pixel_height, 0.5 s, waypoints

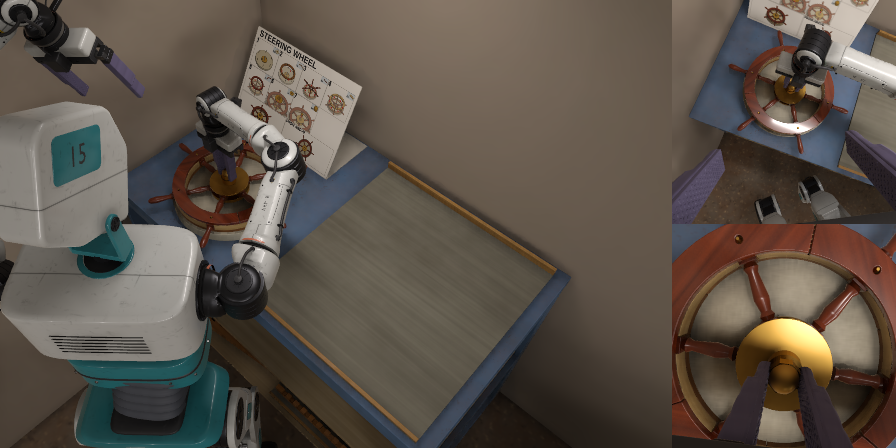R -302 1212 1094, 0 100 -1, 77 0 -64, 30. L -462 781 935, 25 93 27, 95 -19 -25, 128. Base. Camera 1311, 0 80 60, 100 0 0

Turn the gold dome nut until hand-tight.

R227171099500510500470 L109088529 B500500500
